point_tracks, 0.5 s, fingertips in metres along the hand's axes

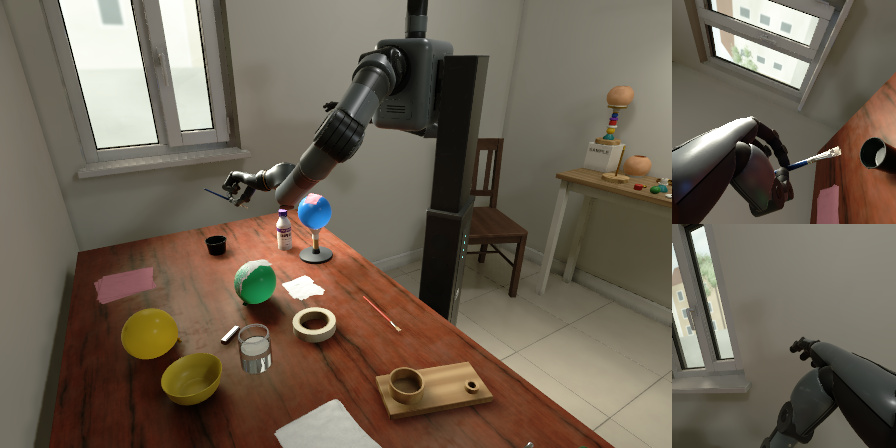R -28 -478 1722, -82 56 15, -33 -66 67, 96, tips 17 -36 107, 32 130 106, 6 131 107, -20 131 104. L -344 -76 1208, -69 71 16, 64 70 -32, 0, tips 17 -37 107, 24 -52 109, 6 -45 63, -14 -43 56. Base. Camera 648, -1 -92 -40
0: (350.5, 101.9, 1.705)
1: (333.0, 124.1, 1.683)
2: (324.8, 112.0, 1.761)
3 thumb: (0.017, -0.036, 0.107)
4 index: (0.032, 0.130, 0.106)
5 middle: (0.006, 0.131, 0.107)
6 ring: (-0.020, 0.131, 0.104)
10: (251.8, 171.8, 1.188)
11: (229.0, 201.4, 1.205)
12: (225.5, 197.1, 1.211)
13 thumb: (0.017, -0.037, 0.107)
14 index: (0.024, -0.052, 0.109)
15 middle: (0.006, -0.045, 0.063)
16 ring: (-0.014, -0.043, 0.056)
base: (0.000, 0.000, 0.000)

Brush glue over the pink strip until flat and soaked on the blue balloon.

0: (350.5, 101.9, 1.705)
1: (332.9, 124.0, 1.683)
2: (324.8, 111.9, 1.762)
3 thumb: (0.016, -0.037, 0.105)
4 index: (0.032, 0.129, 0.107)
10: (234.5, 185.0, 1.273)
11: (207.6, 208.8, 1.272)
12: (205.8, 204.9, 1.283)
13 thumb: (0.018, -0.040, 0.106)
14 index: (0.023, -0.048, 0.106)
16 ring: (-0.014, -0.043, 0.057)
